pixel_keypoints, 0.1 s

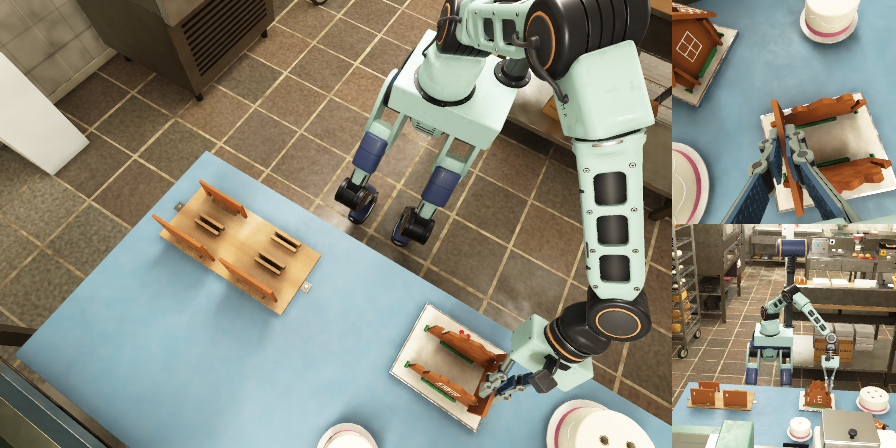R 288 307 645, -30 70 64, -84 -52 17, 6. Base. Camera 819, 5 -39 -92

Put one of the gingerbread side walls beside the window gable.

R696703506658750506648741505 B500500500
